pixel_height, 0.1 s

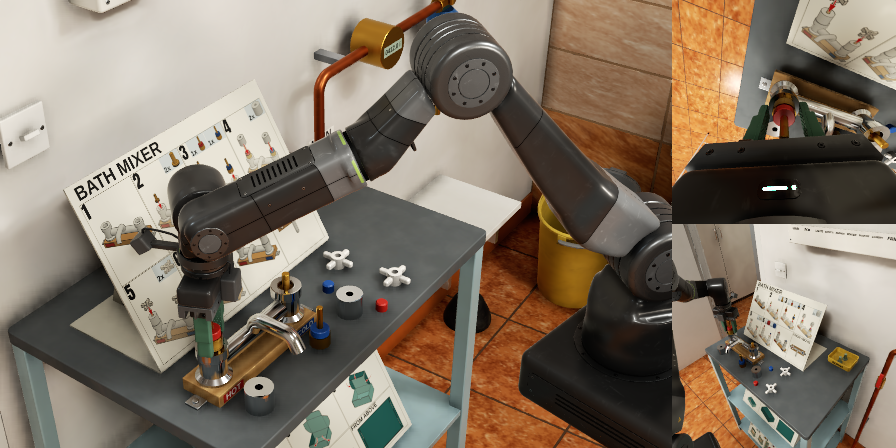R -176 951 1131, 0 100 0, 18 0 98, 43. Base. Camera 1046, 0 56 83, 100 0 0

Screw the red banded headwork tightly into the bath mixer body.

R210336094500500500460 B500500500
